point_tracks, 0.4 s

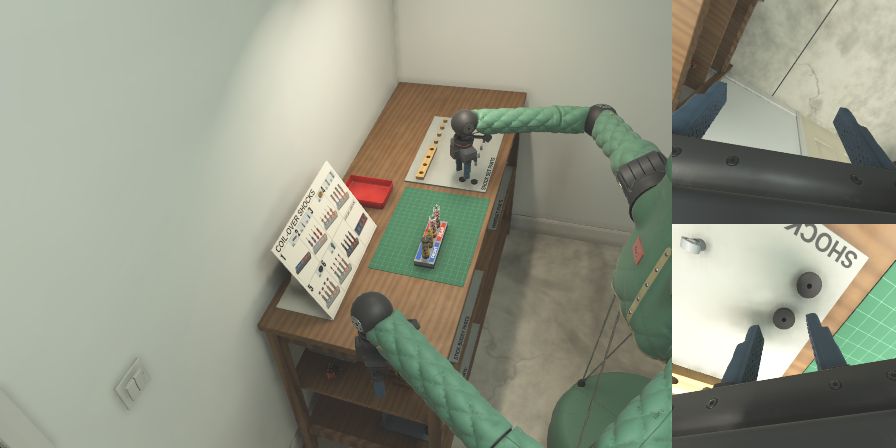R 457 -189 2121, 12 73 67, 33 60 -73, 45. L 100 335 1348, 13 73 67, -3 68 -73, 110. Base. Camera 1395, -12 -73 -67
0: (462.6, 143.1, 2.041)
1: (457.6, 165.7, 2.145)
2: (466.3, 175.4, 2.098)
10: (374.3, 337.7, 1.268)
11: (379.4, 394.4, 1.301)
12: (377.8, 345.5, 1.396)
base: (0.000, 0.000, 0.000)

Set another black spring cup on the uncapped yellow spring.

0: (462.5, 143.6, 2.042)
1: (457.4, 166.1, 2.146)
2: (466.1, 175.8, 2.099)
10: (374.4, 337.9, 1.267)
11: (379.4, 394.6, 1.301)
12: (377.8, 345.6, 1.396)
